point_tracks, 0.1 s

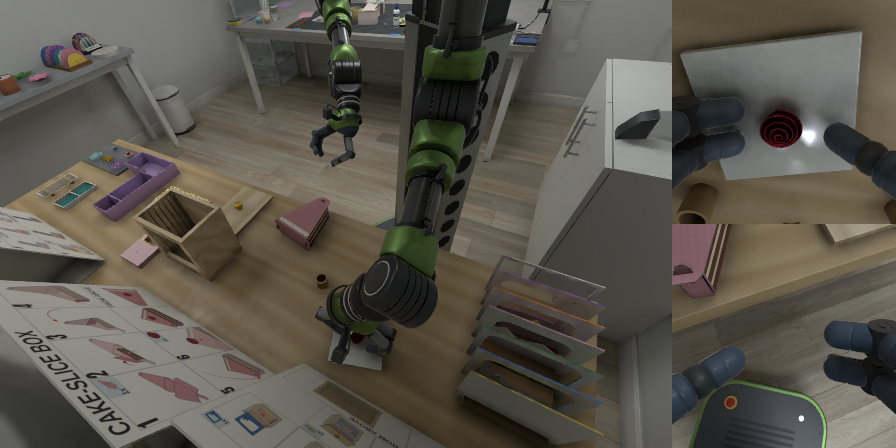R -32 -178 846, -48 83 29, -68 -56 47, 46, tips 0 -32 130, 12 31 131, -12 31 130. L 39 219 580, 10 67 74, -91 -24 34, 46, tips 0 33 129, 12 -31 130, -12 -31 131. Base. Camera 593, -10 -67 -74
0: (344.7, 120.0, 0.811)
1: (331.6, 165.1, 0.831)
2: (316.0, 154.2, 0.862)
3: (0.000, -0.032, 0.130)
4: (0.012, 0.031, 0.131)
5: (-0.012, 0.031, 0.130)
10: (351.7, 308.5, 0.491)
11: (339.7, 331.0, 0.591)
12: (371.9, 343.7, 0.568)
13: (0.000, 0.033, 0.129)
14: (0.012, -0.031, 0.130)
15: (-0.012, -0.031, 0.131)
base: (0.000, 0.000, 0.000)

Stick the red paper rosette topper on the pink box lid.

0: (344.7, 120.0, 0.812)
1: (331.6, 165.1, 0.831)
2: (316.0, 154.2, 0.862)
10: (352.0, 308.7, 0.493)
11: (339.9, 331.1, 0.593)
12: (371.9, 343.8, 0.570)
13: (0.000, 0.032, 0.129)
